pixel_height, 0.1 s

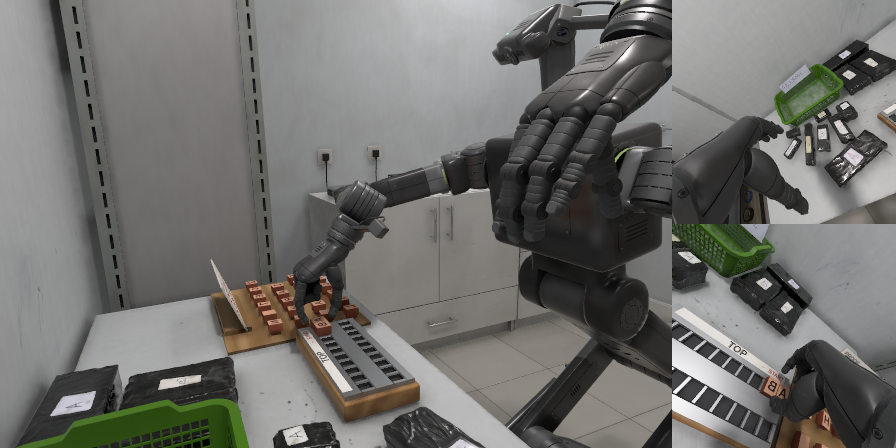R -49 337 771, 0 100 0, -93 0 -37, 23, tips 15 21 124, 15 74 125, 7 43 70, -10 40 61, -22 40 55. L 186 79 364, 0 100 0, 92 0 38, 96, tips 15 12 123, 21 -106 124, 4 -106 125, -13 -107 122, -28 -104 102. Base. Camera 415, -1 21 98, 100 5 0

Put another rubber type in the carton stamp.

R303306084500503500500t500500500i500499500m499501504r500500502l501500504 L562211336 B500500500
